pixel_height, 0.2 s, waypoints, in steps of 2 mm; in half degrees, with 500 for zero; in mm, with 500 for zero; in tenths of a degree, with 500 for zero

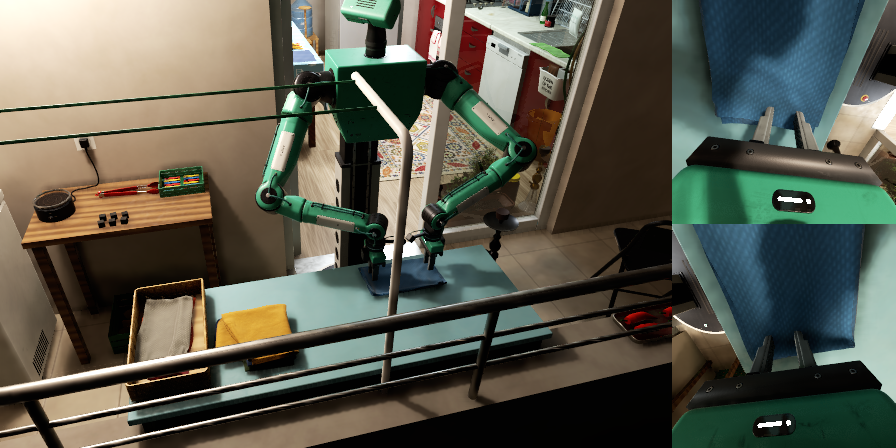R 140 1190 1376, -1 100 1, 22 1 -97, 30. L 347 1186 1430, 1 100 0, -22 0 98, 30. Base. Camera 2013, 0 58 82, 100 -1 0

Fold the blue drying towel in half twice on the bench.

R372273410500500500500 L427263411500501500500 B500500500
